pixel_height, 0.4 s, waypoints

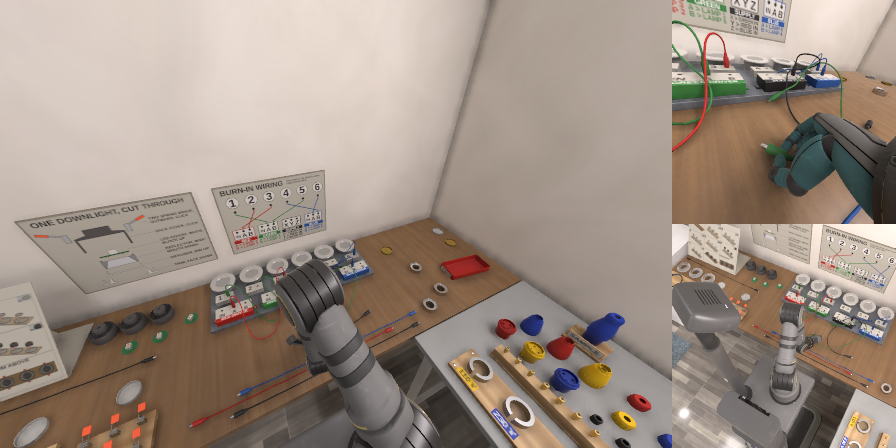R -92 751 416, -48 84 25, 46 0 89, 0, tips 15 29 90, 16 47 91, 6 36 57. Base. Camera 756, 0 57 82, 100 0 0

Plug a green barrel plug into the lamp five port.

R308328042499499501499t501506497i501494497m500500497 B500499500
